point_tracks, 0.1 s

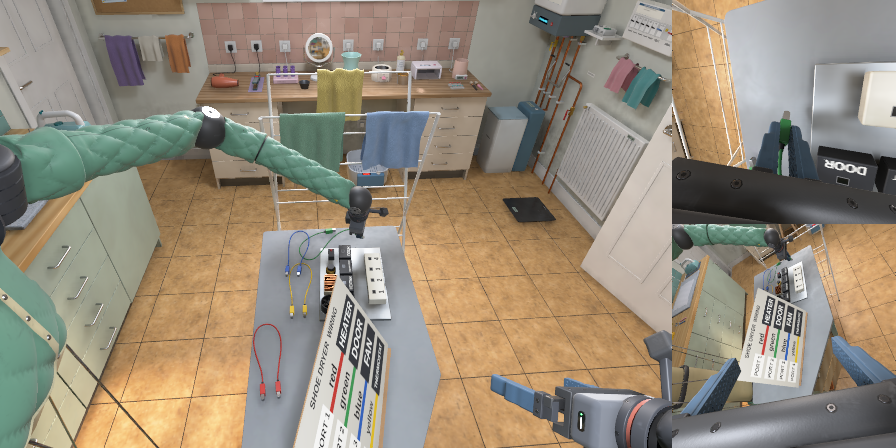R 260 209 505, -32 6 95, 94 16 31, 110. L 85 32 1427, 7 52 85, -22 84 -50, 12. Base. Camera 1837, 1 -78 -63
0: (635.0, 426.1, 0.391)
1: (496.4, 384.2, 0.485)
2: (575.6, 387.3, 0.525)
10: (357.8, 214.1, 1.325)
11: (357.6, 235.7, 1.419)
12: (359.2, 228.2, 1.435)
base: (0.000, 0.000, 0.000)

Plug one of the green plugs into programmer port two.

0: (634.8, 426.3, 0.391)
1: (496.2, 384.2, 0.484)
2: (575.5, 387.3, 0.524)
10: (368.1, 217.4, 1.290)
11: (361.7, 234.8, 1.393)
12: (363.5, 230.0, 1.402)
